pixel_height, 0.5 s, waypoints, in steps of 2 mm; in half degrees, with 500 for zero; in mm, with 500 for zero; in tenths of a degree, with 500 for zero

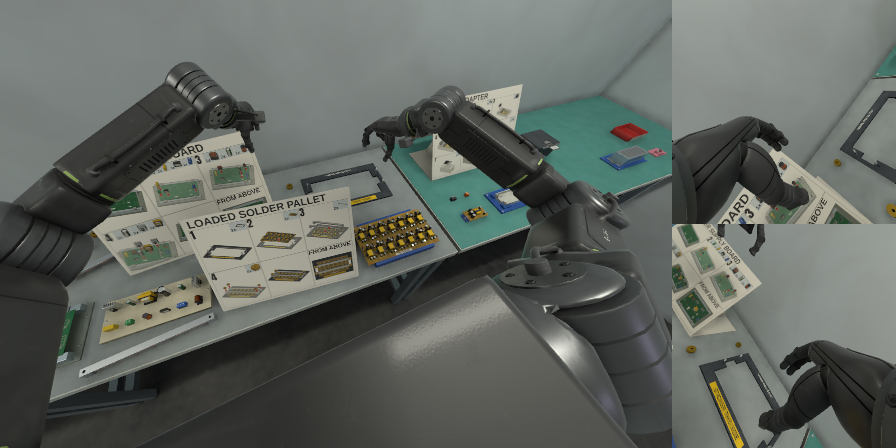R 110 394 513, -12 98 12, -68 -17 71, 59, tips 13 4 105, 20 75 105, 5 75 105, -9 34 55, -18 33 50. L -204 333 483, -1 99 17, 6 17 -98, 58, tips 13 -4 104, 20 -75 106, 5 -75 105, -8 -34 56, -18 -33 50. Base. Camera 1498, 0 83 56, 100 0 0

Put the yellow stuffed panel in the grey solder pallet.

R375149552500500500499t500500500i500500500m500500500r500500500l500500500 L251136582500500500501t500500500i500500500m500500500r500500500l500500500 B430402372
